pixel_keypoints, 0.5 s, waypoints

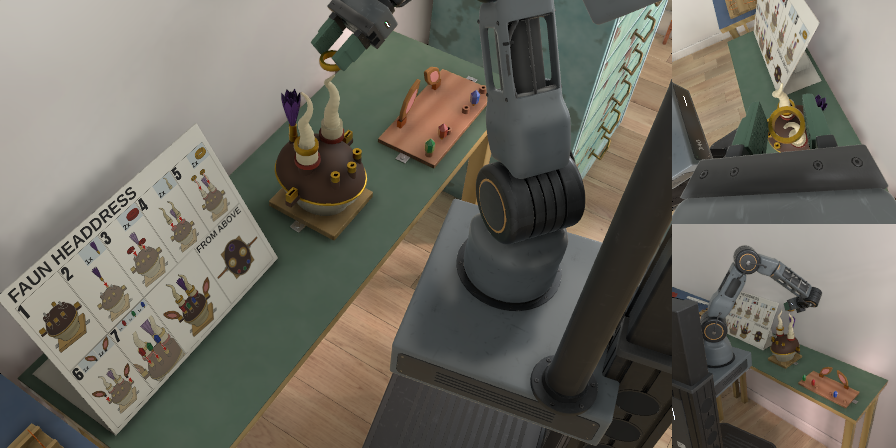R -7 -279 1273, -65 76 3, -66 -58 48, 41. Base. Camera 1152, 0 -63 -78

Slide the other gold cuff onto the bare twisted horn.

R540214547504306550485283545 B500500500
